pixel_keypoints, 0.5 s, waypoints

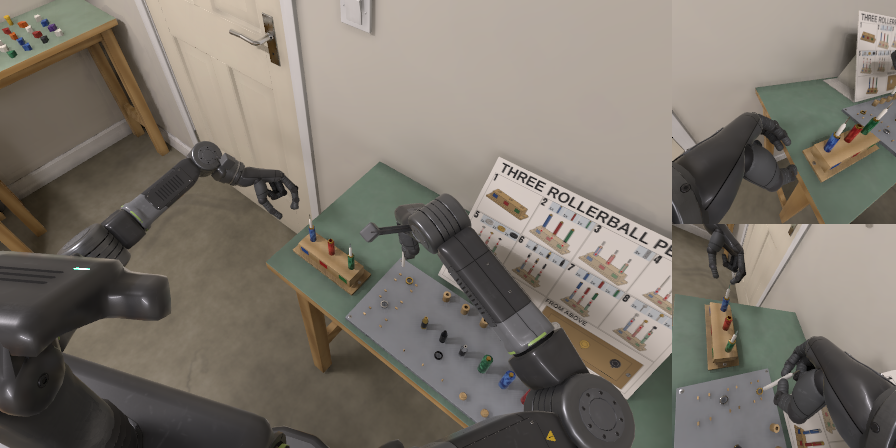R 137 46 862, 5 64 77, -11 -76 64, 0, tips 18 36 106, 19 54 108, 7 44 69, -10 41 61, -21 40 55. L -122 -36 1057, 46 85 26, -76 53 -37, 30, tips 15 -25 124, 23 -69 125, 6 -69 125, -10 -40 66, -21 -39 60. Base. Camera 868, -5 -61 -79

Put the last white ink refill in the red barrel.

R490414571496489551495476557t500502499i500499499m500500500r500500500l500500500 L424412500439485499458468502t500500500i500500500m500500500r500500500l499500500 B500500500
